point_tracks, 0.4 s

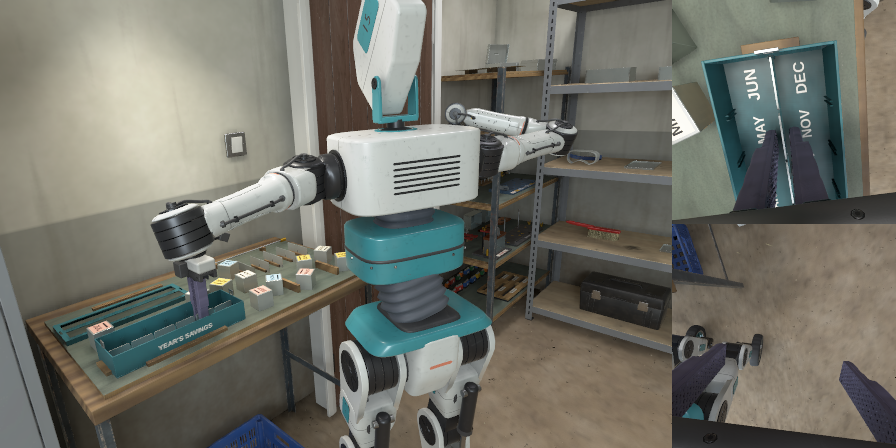R 380 -93 1422, 6 95 29, 93 -16 34, 128. L -338 233 1108, 5 96 28, 71 17 -68, 14. Base. Camera 566, -6 -95 -29
0: (453.4, 157.1, 1.387)
1: (433.1, 197.3, 1.397)
2: (471.3, 191.1, 1.447)
10: (194.3, 271.3, 1.074)
11: (204.2, 317.5, 1.096)
12: (197.4, 313.4, 1.119)
base: (0.000, 0.000, 0.000)

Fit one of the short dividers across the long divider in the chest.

0: (453.3, 157.1, 1.387)
1: (433.0, 197.3, 1.397)
2: (471.2, 191.1, 1.447)
10: (194.8, 247.6, 1.075)
11: (205.5, 294.2, 1.097)
12: (197.2, 290.6, 1.121)
